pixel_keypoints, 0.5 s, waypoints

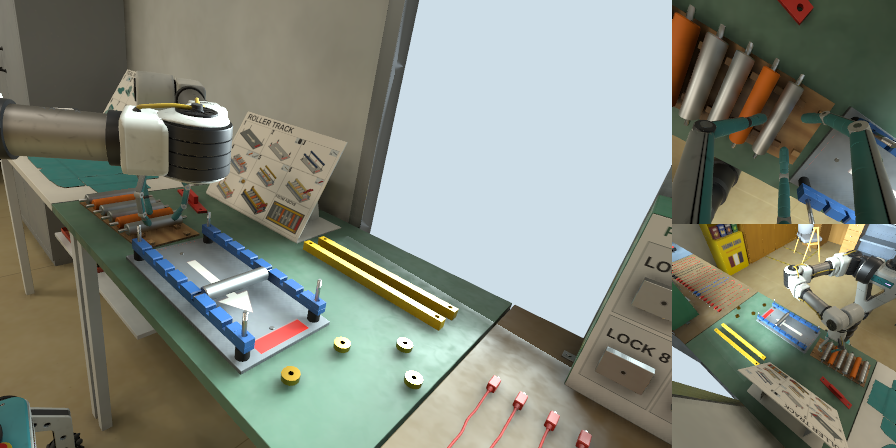R -435 -20 926, -15 91 39, 77 36 -53, 60, tips 0 -37 199, 32 18 199, -31 18 200. Base. Camera 453, 16 -91 -38

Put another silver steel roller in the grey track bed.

R321431510314490512332509508t500499500i499500500m500500500 B499500500
